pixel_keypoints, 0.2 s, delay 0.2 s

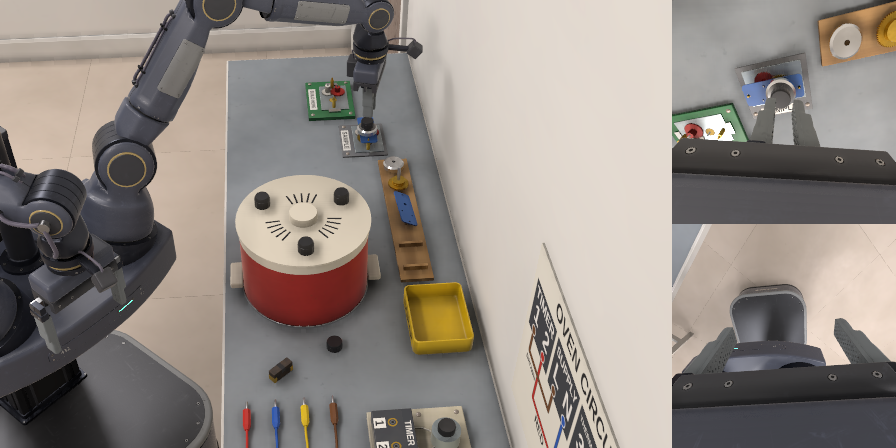R -362 138 1301, 0 74 68, -63 53 -57, 110. L 68 -239 1837, 0 74 68, -21 66 -72, 18. Base. Camera 1164, 0 -74 -68

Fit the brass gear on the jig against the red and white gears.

R236553500286602500216680500 L554290459550375460553358461 B500500500
